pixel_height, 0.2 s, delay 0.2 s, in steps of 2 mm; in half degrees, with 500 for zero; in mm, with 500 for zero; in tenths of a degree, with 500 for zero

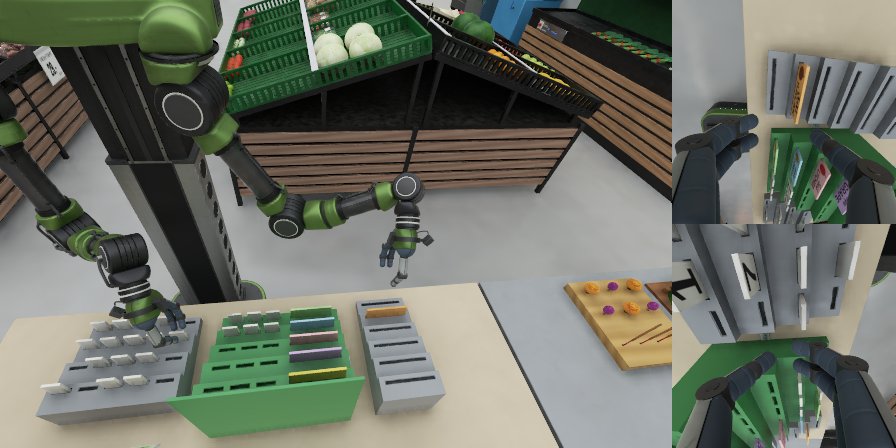R -356 761 342, 27 96 -3, -11 6 99, 18, tips 0 -18 145, 12 17 147, -12 17 147. L 189 712 506, -15 97 -19, 14 -17 -98, 56, tips 0 37 145, 12 -36 147, -12 -35 146. Base. Camera 1730, 4 72 69, 100 -5 0

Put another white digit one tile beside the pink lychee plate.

R118342488492503499501t500501500i500500500m500500500 L390271509500500500501t500500500i500500500m500500500 B500500500
